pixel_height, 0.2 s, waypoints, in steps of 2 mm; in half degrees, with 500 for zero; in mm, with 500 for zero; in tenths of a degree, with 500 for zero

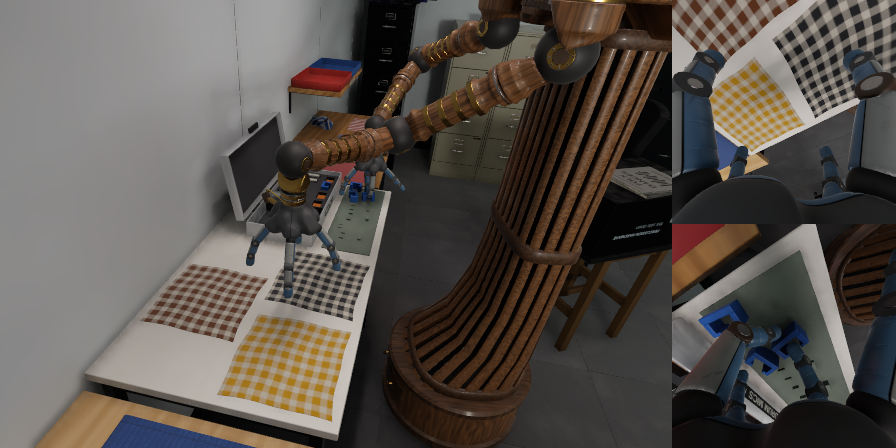R 180 782 1522, 0 100 0, 10 0 -100, 19, tips 0 -19 179, 146 0 158, 0 20 178, -110 0 179. L -72 640 830, 0 100 0, 2 0 100, 195, tips 0 110 179, 110 0 179, 0 -110 179, -110 0 179. Base. Camera 1640, 3 53 85, 100 -6 0

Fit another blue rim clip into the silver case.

R367192427t500500500i500500500m500500500r500500500 L293262500500500500500 B500500500
